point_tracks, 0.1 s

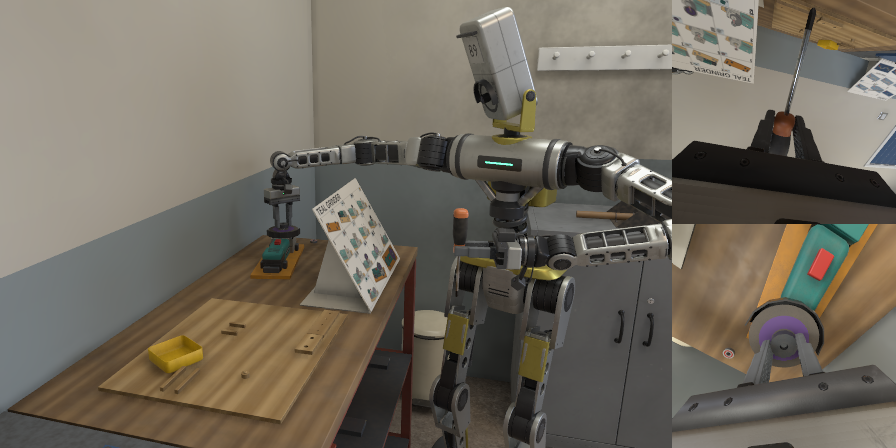R -177 -3 1787, 1 96 27, -83 16 -53, 33. L 270 54 1163, -99 -3 16, -16 27 -95, 26. Base. Camera 584, -1 -96 -27
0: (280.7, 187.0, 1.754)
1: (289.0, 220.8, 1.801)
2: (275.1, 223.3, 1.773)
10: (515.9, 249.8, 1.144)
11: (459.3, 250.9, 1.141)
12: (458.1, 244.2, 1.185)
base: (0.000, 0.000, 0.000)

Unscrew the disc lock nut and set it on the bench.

0: (280.7, 186.5, 1.754)
1: (284.1, 220.9, 1.794)
2: (280.1, 222.2, 1.779)
10: (515.9, 249.5, 1.144)
11: (459.0, 248.8, 1.153)
12: (458.4, 245.7, 1.173)
